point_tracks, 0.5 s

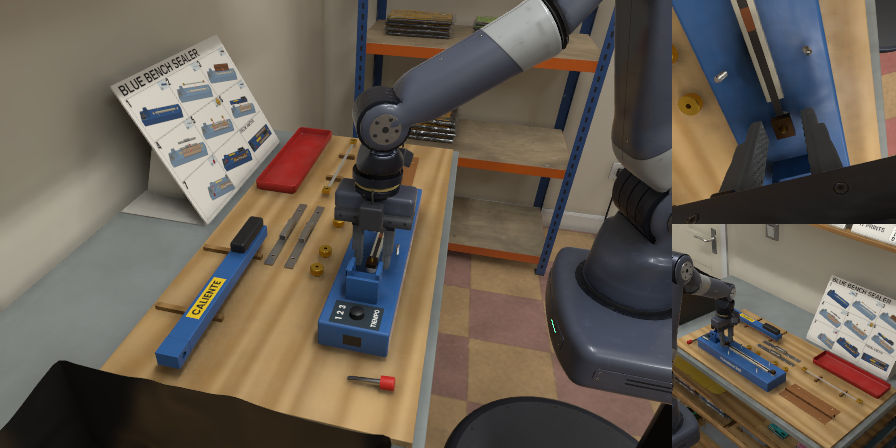R 56 52 776, -1 84 54, 97 14 -20, 31. Base. Camera 1408, 2 -84 -54
0: (375.7, 187.8, 0.711)
1: (355.0, 254.1, 0.781)
2: (387.8, 259.2, 0.771)
base: (0.000, 0.000, 0.000)

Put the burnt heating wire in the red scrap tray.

0: (375.8, 188.4, 0.711)
1: (362.6, 255.9, 0.779)
2: (380.1, 258.6, 0.773)
